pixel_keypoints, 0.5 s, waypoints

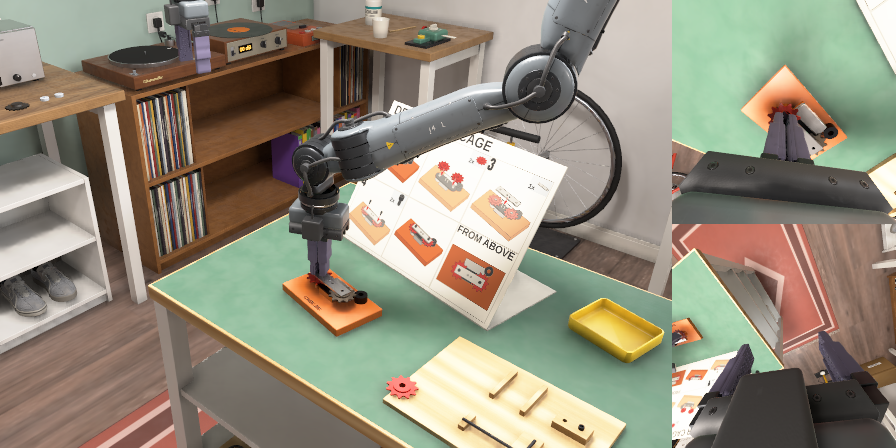R -293 -338 1351, 0 87 49, -51 -42 75, 94. L -29 75 1172, 0 88 48, 95 15 -27, 6. Base. Camera 1539, 0 -87 -49

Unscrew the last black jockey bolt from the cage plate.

R352166500 L482473500492555513474566488 B500500500
